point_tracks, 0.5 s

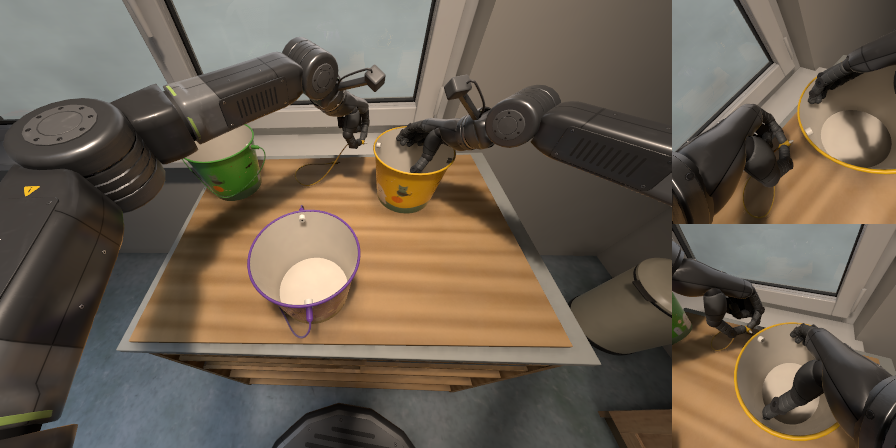R 150 -140 539, -54 52 66, 1 -78 62, 96, tips 14 -13 121, 21 122 112, 5 120 115, -12 122 111, -28 116 93. L 57 -187 575, 21 67 71, -43 72 -54, 0, tips 17 -37 106, 19 -54 108, 6 -45 62, -10 -43 56, -22 -41 51. Base. Head 9 34. Camera 462, -4 -62 -78
0: (449.0, 115.7, 0.459)
1: (407.6, 177.1, 0.503)
2: (398.9, 144.5, 0.575)
3: (0.014, -0.013, 0.121)
4: (0.021, 0.122, 0.112)
5: (0.005, 0.120, 0.115)
6: (-0.012, 0.122, 0.111)
7: (-0.028, 0.116, 0.093)
10: (350.8, 90.0, 0.489)
11: (357.7, 146.1, 0.569)
12: (360.8, 141.5, 0.580)
13: (0.017, -0.037, 0.106)
14: (0.019, -0.054, 0.108)
15: (0.006, -0.045, 0.062)
16: (-0.010, -0.043, 0.056)
17: (-0.022, -0.041, 0.051)
base: (0.000, 0.000, 0.000)
head: (0.149, 0.601)

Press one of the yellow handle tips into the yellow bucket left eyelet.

0: (447.9, 118.4, 0.463)
1: (407.0, 179.2, 0.506)
2: (398.3, 146.6, 0.579)
3: (0.015, -0.030, 0.112)
4: (0.021, 0.124, 0.112)
5: (0.004, 0.124, 0.113)
6: (-0.013, 0.125, 0.109)
7: (-0.029, 0.122, 0.087)
10: (358.6, 91.2, 0.483)
11: (363.6, 147.6, 0.565)
12: (366.6, 142.9, 0.576)
13: (0.019, -0.046, 0.100)
14: (0.021, -0.044, 0.101)
15: (0.006, -0.045, 0.063)
17: (-0.021, -0.041, 0.051)
